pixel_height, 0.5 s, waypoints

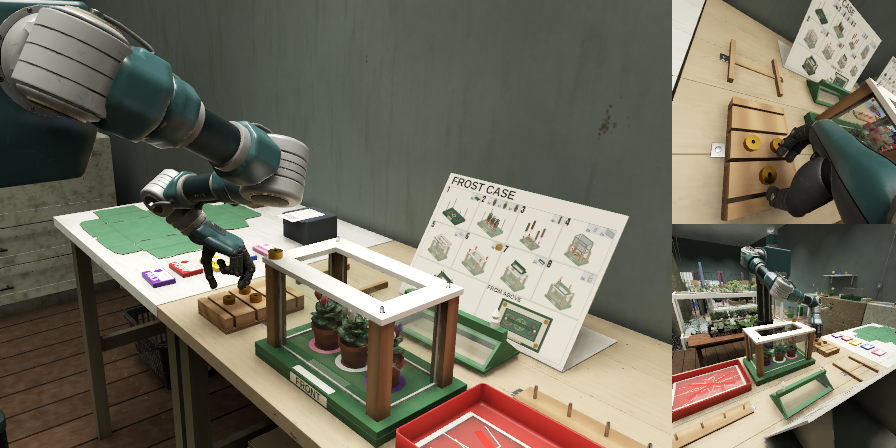R -217 484 1119, 1 100 0, 99 -1 12, 40, tips 15 20 125, 24 74 126, 6 74 126, -10 41 66, -21 39 60. Base. Camera 565, 0 30 95, 100 -1 0

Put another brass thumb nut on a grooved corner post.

R227286070500500500497t500501500i500497500m500497500r500500499l500500500 B500500500
